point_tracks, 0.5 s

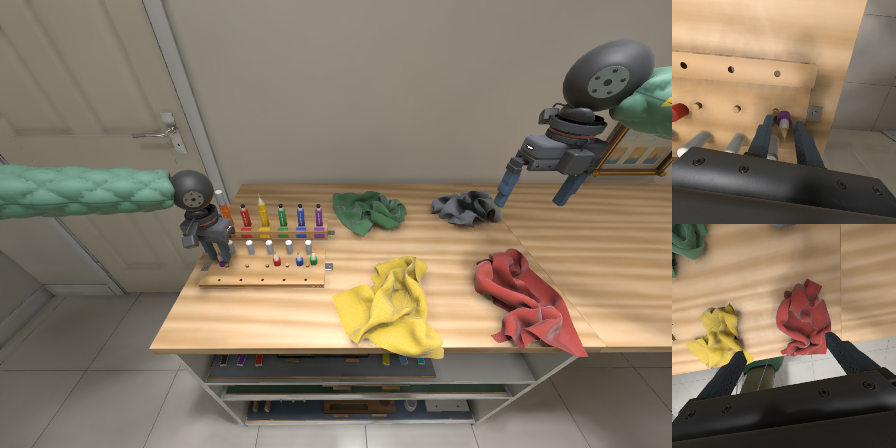R 384 -49 484, 0 77 64, 100 -2 2, 110. L -316 87 669, 0 77 64, -99 -9 11, 29. Base. Camera 532, 0 -77 -64
0: (566.3, 138.0, 0.407)
1: (497.3, 198.9, 0.482)
2: (562.1, 197.7, 0.485)
10: (204.1, 220.8, 0.592)
11: (210.6, 254.0, 0.672)
12: (227.6, 255.9, 0.666)
base: (0.000, 0.000, 0.000)

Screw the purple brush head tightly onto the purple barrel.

0: (566.9, 138.0, 0.407)
1: (497.7, 198.9, 0.482)
2: (562.5, 197.8, 0.485)
10: (206.1, 225.4, 0.601)
11: (212.3, 257.6, 0.680)
12: (229.1, 259.5, 0.675)
